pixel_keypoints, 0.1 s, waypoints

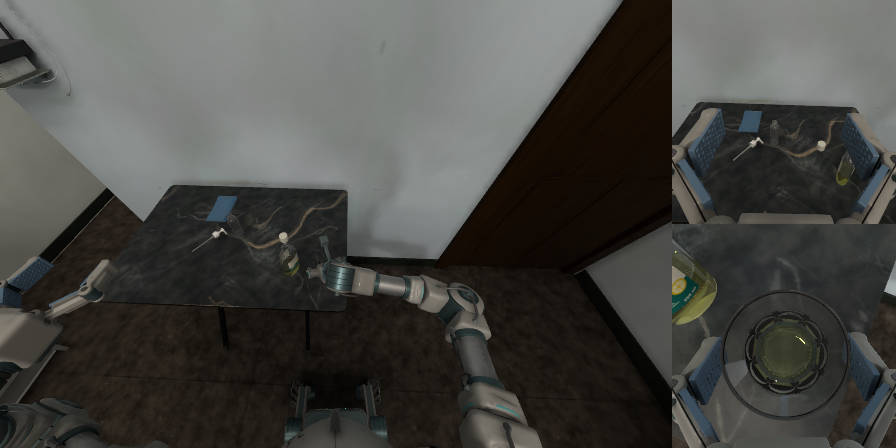R -40 144 778, -23 5 97, 93 -29 24, 96. L -396 59 345, 5 -73 68, 100 4 -3, 96. Base. Head -1 51. Camera 1500, 0 -62 -78

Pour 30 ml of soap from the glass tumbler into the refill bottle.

R495568499472569499503552499 L160684499280558499208553499
